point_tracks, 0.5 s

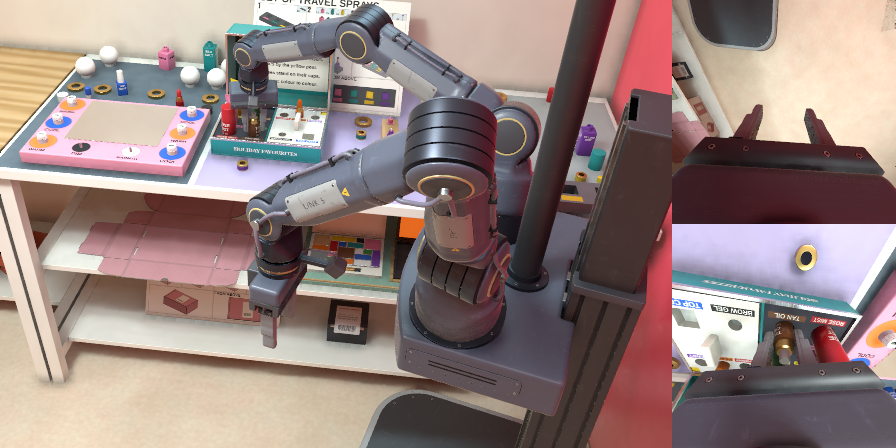R -200 -241 1789, -7 65 75, -99 7 -16, 29. L -89 158 1144, -5 79 61, -35 56 -75, 60. Base. Camera 1749, 5 -79 -61
0: (252.6, 85.3, 1.698)
1: (263.1, 123.8, 1.793)
2: (243.1, 124.8, 1.785)
10: (278.0, 265.6, 1.071)
11: (267.5, 341.2, 1.114)
12: (288.3, 307.3, 1.174)
base: (0.000, 0.000, 0.000)

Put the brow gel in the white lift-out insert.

0: (252.6, 80.6, 1.691)
1: (266.4, 119.4, 1.787)
2: (240.1, 120.7, 1.777)
10: (278.0, 265.5, 1.071)
11: (267.5, 341.1, 1.114)
12: (288.3, 307.2, 1.174)
